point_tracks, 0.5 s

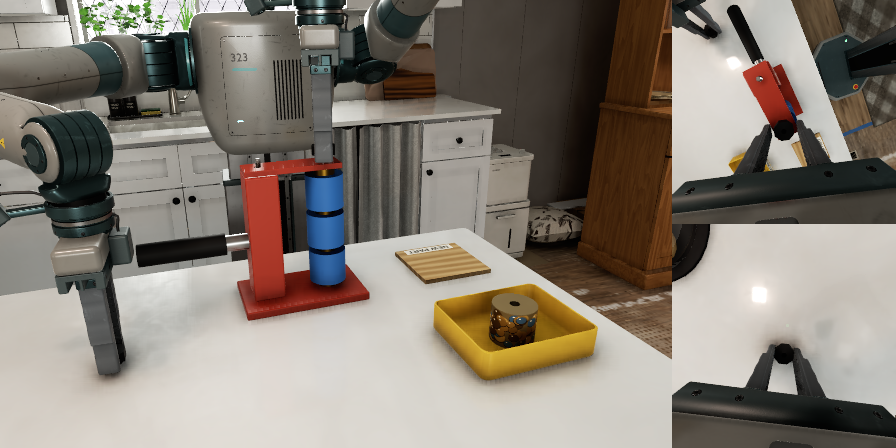R -279 160 648, 2 93 36, -25 -34 91, 32. L -17 -107 749, 2 93 35, -1 -35 94, 46. Base. Camera 388, -2 -94 -35
0: (91.7, 264.1, 0.605)
1: (106.7, 364.4, 0.624)
2: (112.5, 340.5, 0.672)
10: (320.1, 60.4, 0.707)
11: (323.2, 143.2, 0.780)
12: (322.7, 153.4, 0.718)
base: (0.000, 0.000, 0.000)

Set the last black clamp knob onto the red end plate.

0: (91.8, 264.3, 0.605)
1: (107.3, 362.2, 0.629)
2: (112.0, 342.9, 0.667)
10: (319.7, 60.3, 0.707)
11: (327.2, 146.6, 0.757)
12: (318.3, 149.2, 0.742)
